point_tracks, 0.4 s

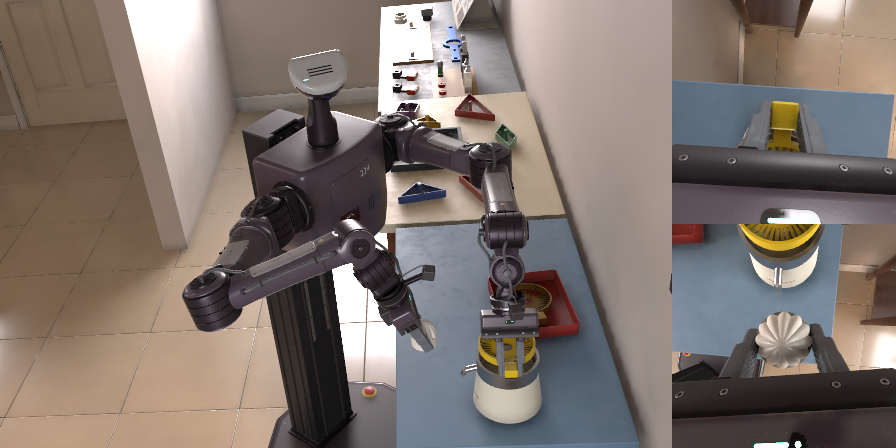R 181 231 1683, 52 69 51, 10 54 -84, 53. L 351 292 1634, 7 98 16, -99 5 13, 25. Base. Camera 1348, -11 -83 -54
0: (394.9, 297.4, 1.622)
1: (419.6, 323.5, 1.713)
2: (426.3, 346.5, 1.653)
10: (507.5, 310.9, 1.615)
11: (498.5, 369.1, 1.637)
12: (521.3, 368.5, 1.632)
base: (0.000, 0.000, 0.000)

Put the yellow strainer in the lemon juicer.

0: (395.4, 296.8, 1.623)
1: (420.5, 324.6, 1.710)
2: (426.3, 344.3, 1.657)
10: (508.5, 313.9, 1.617)
11: (505.9, 372.0, 1.637)
12: (516.0, 371.6, 1.634)
